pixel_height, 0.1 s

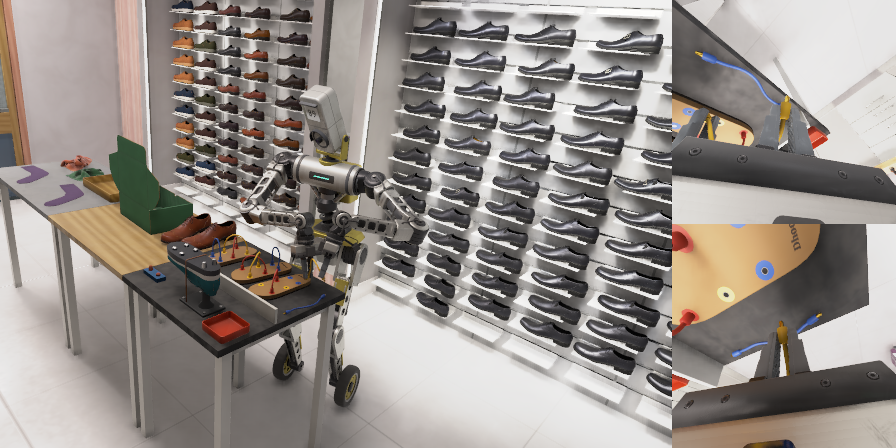R -25 856 1680, 15 96 -25, 86 0 52, 11. L 26 795 1576, -26 92 -29, -10 -33 -94, 12. Base. Camera 944, 3 36 93, 100 -10 0

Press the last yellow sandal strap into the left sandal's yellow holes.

R301263132496485493489 L317268161503489511488 B500500500
